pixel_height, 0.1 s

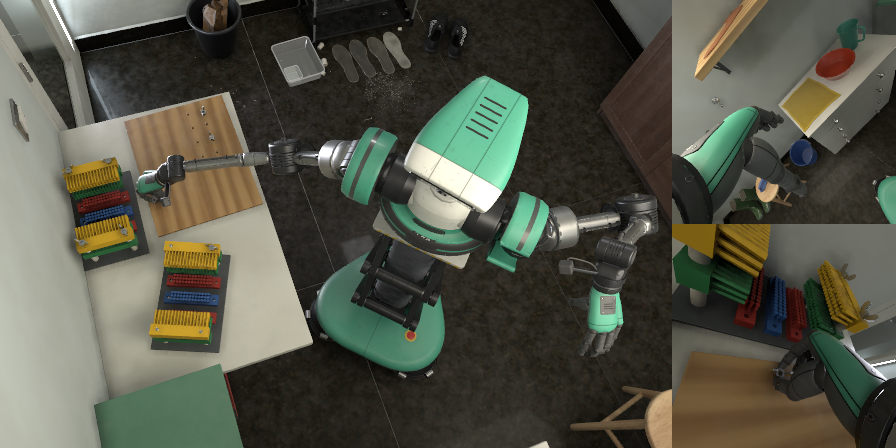R -470 1743 856, 0 100 0, -100 0 6, 5, tips 15 32 124, 16 59 126, 6 44 72, -10 40 64, -21 39 58. L 646 1284 340, -1 100 -1, -7 1 100, 96, tips 15 12 123, 21 -106 124, 4 -106 125, -13 -107 122, -28 -104 102. Base. Camera 1766, 6 91 41, 100 -7 0

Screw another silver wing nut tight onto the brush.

R152197036500500500495t501508498i501491497m500500497r500500497l501500498 L577325482 B500500500
